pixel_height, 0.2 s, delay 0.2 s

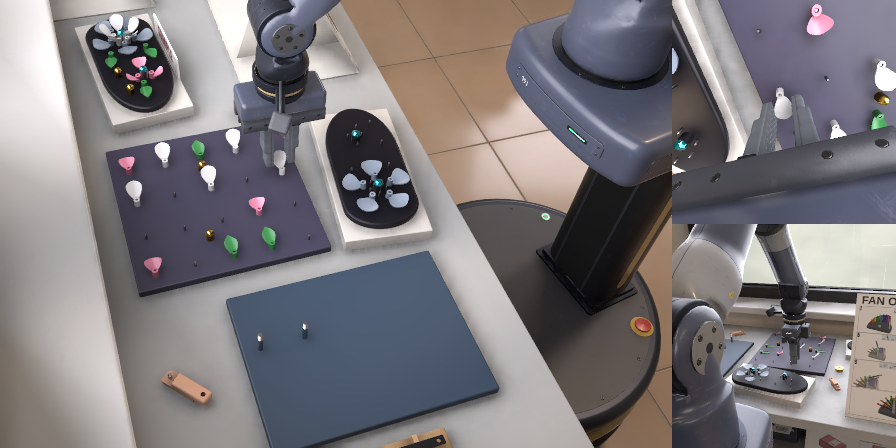R -25 775 757, 0 100 0, -94 0 -33, 19. Base. Camera 815, 5 77 63, 100 -7 0

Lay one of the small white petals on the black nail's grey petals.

R292138076501490501481 B500500500
